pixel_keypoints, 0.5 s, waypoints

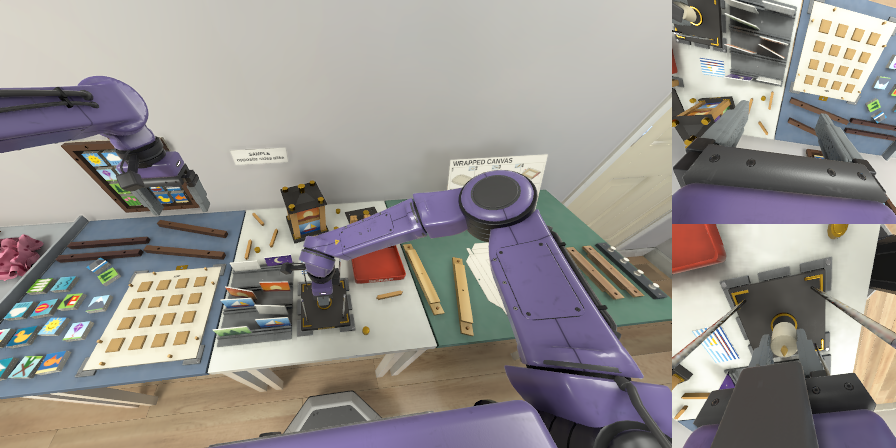R -37 206 655, 0 67 74, 10 73 -67, 36. L -354 -41 511, 0 67 74, -99 8 -8, 94. Base. Camera 701, 0 -67 -74

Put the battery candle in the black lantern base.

R485574508486593503487616512 L313402499 B500500500
